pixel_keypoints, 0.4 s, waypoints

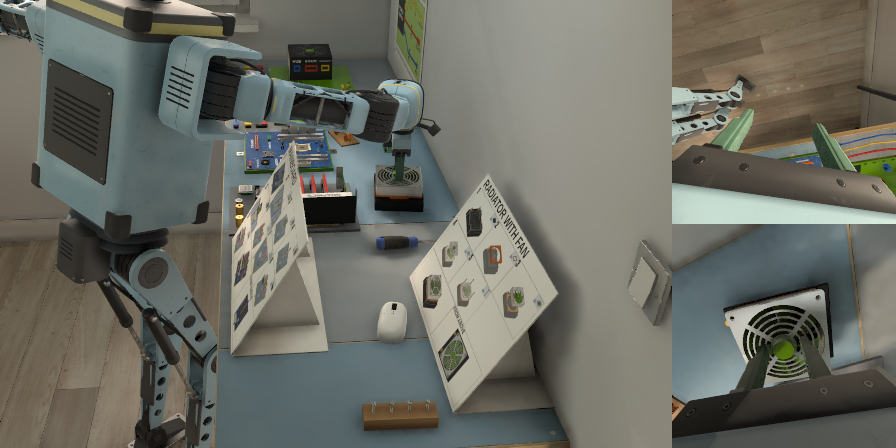R 165 -138 2024, -1 85 53, -3 53 -85, 44. L -573 -430 2112, -3 84 54, 33 -50 80, 82. Base. Camera 1021, 2 -85 -53

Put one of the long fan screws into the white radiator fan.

R564355498561409496562424500 L287202500 B500500500
